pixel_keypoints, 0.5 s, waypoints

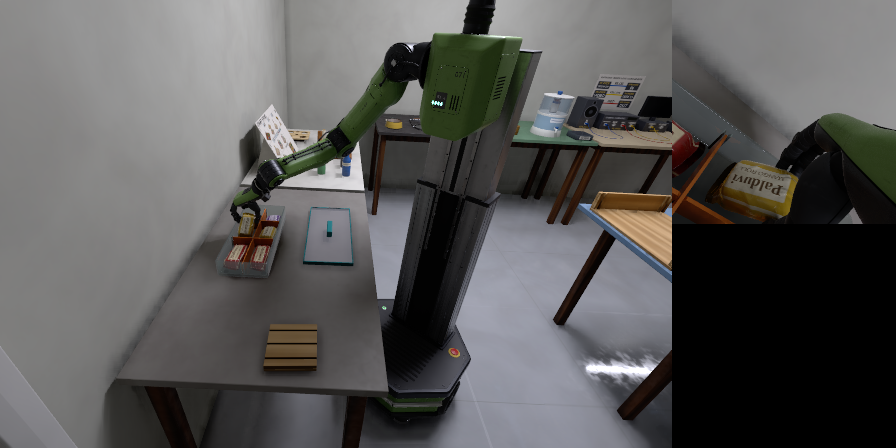R -313 -16 1157, -3 74 67, -99 -10 6, 47, tips 15 15 124, 24 77 125, 6 77 126, -10 43 56. Base. Camera 1433, 5 -85 -53

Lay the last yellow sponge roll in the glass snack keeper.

R406454504420496504404493503t500499500i500501500m500501500r500500500 B500500500
